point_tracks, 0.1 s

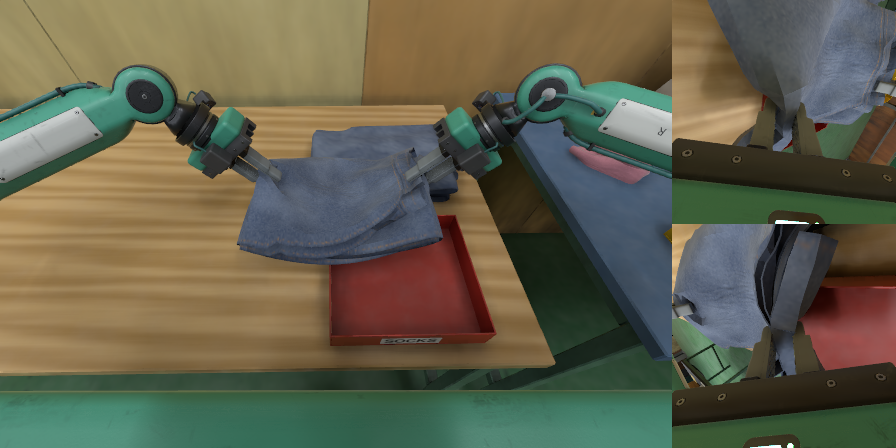R 144 -81 524, -67 45 59, 75 41 52, 18. L -118 -82 526, 67 46 59, 75 -41 -52, 17. Base. Head 0 52. Camera 1335, 0 -61 -79
0: (481.4, 134.4, 0.453)
1: (409.9, 171.8, 0.514)
2: (422.7, 182.3, 0.534)
10: (206.7, 133.9, 0.455)
11: (275.4, 171.7, 0.516)
12: (262.4, 181.8, 0.536)
base: (0.000, 0.000, 0.000)
head: (-0.002, 0.907)

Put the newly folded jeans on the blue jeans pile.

0: (481.6, 134.0, 0.452)
1: (411.4, 172.6, 0.515)
2: (421.4, 180.8, 0.531)
10: (205.5, 133.6, 0.455)
11: (273.2, 172.4, 0.517)
12: (262.8, 180.6, 0.533)
base: (0.000, -0.001, 0.000)
head: (-0.003, 0.907)
